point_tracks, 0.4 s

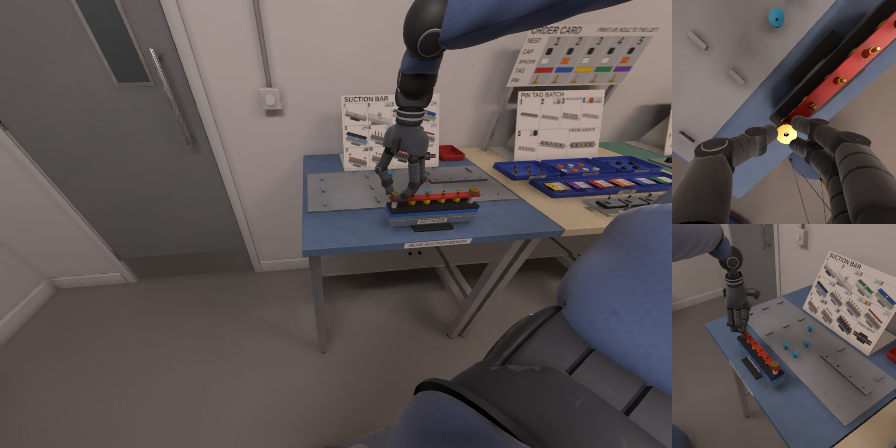R 167 -93 628, 1 78 63, 73 42 -53, 15, tips 0 -19 176, 15 18 178, -15 18 178. Base. Camera 429, 0 -78 -63
0: (403.0, 146.6, 0.553)
1: (389.7, 187.4, 0.637)
2: (400.7, 191.8, 0.618)
3: (0.000, -0.019, 0.176)
4: (0.015, 0.018, 0.178)
5: (-0.015, 0.018, 0.178)
base: (0.000, 0.000, 0.000)

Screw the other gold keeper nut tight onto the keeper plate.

0: (403.8, 146.3, 0.554)
1: (394.8, 187.2, 0.637)
2: (396.7, 190.9, 0.622)
3: (0.000, -0.010, 0.172)
4: (0.015, 0.013, 0.176)
5: (-0.015, 0.011, 0.175)
